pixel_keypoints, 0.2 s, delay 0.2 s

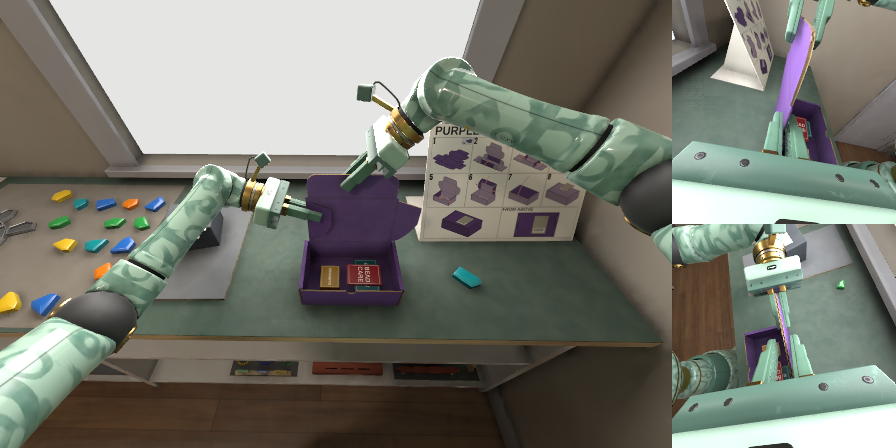R 24 -85 494, -64 53 56, 4 -70 71, 18. L -44 -22 555, 95 26 18, -4 67 -74, 6. Base. Head 0 46. Camera 1337, 0 -69 -72

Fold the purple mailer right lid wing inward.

R620344490563417484560404476 L425462502479488506480480497 B500500500
